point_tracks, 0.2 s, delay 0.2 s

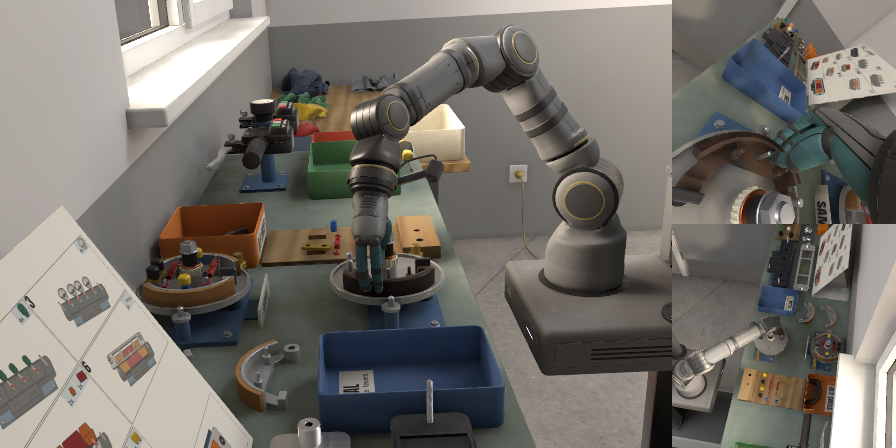R 50 74 971, 5 94 34, -30 34 -89, 5, tips 12 30 104, 20 48 105, 5 48 105. Base. Camera 463, -5 -94 -34
0: (370.2, 192.2, 0.930)
1: (376.1, 276.2, 0.982)
2: (371.2, 284.0, 0.960)
3: (0.012, 0.030, 0.104)
4: (0.020, 0.048, 0.105)
5: (0.005, 0.048, 0.105)
base: (0.000, 0.000, 0.000)

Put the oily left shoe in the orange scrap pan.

0: (369.8, 178.1, 0.924)
1: (375.1, 264.3, 0.973)
2: (371.3, 270.3, 0.955)
3: (0.015, 0.048, 0.098)
4: (0.019, 0.039, 0.102)
5: (0.005, 0.040, 0.101)
